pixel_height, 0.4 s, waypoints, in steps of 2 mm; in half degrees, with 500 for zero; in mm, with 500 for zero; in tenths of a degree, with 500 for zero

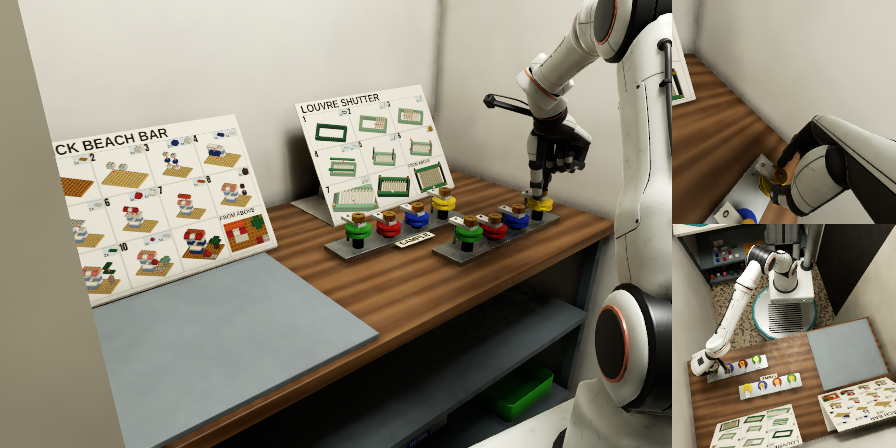R 465 416 1120, 1 100 1, 66 -2 75, 16, tips 18 39 177, 26 91 179, 9 63 98, -14 60 88, -31 57 80. Base. Camera 1330, 0 41 91, 100 1 0

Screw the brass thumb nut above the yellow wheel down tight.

R541186457500500500484t487514499i513487499m500500500r500500500l501500500 B500500500
